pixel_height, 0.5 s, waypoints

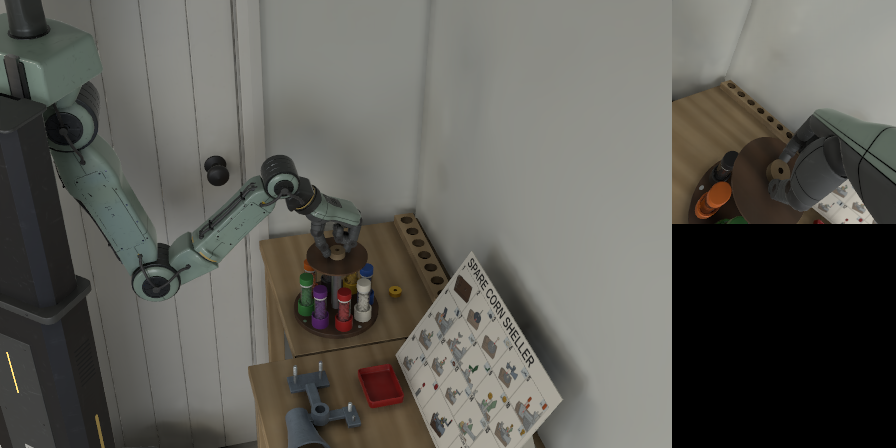R 16 1234 1601, 3 100 1, 94 -4 33, 15, tips 19 32 148, 21 78 150, 8 54 76, -14 52 67. Base. Camera 1415, 1 59 81, 100 -1 0

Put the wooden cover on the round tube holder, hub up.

R336251170500500500485t502518495i503483495m500500500r500500500 B500500500
